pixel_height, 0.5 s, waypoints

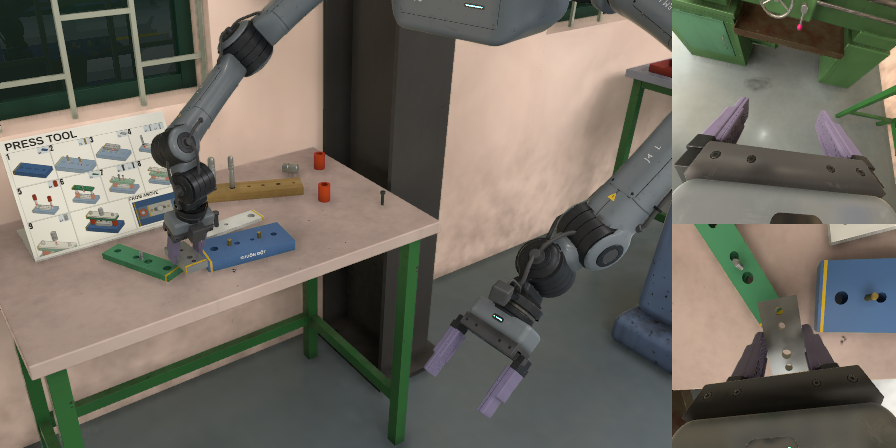R -325 782 1291, -22 94 26, 78 1 63, 50. L 182 660 733, -59 67 -44, -60 0 80, 94. Base. Camera 854, 1 48 88, 100 -1 0

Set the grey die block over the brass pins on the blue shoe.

R208236083500580499487 L459385194
